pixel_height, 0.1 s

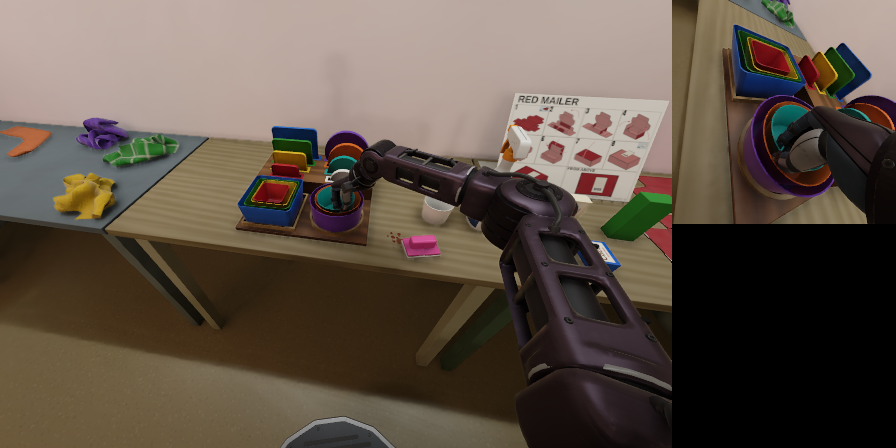R 12 439 491, -5 99 -13, -60 7 79, 0, tips 13 33 105, 18 46 105, 4 42 104, -11 41 103, -23 42 91. Base. Head -6 45. Camera 518, 0 71 71, 100 0 0

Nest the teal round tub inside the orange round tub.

R340209079500500500502t500501500i499504500m501504500r500504500l495506502 B500500500
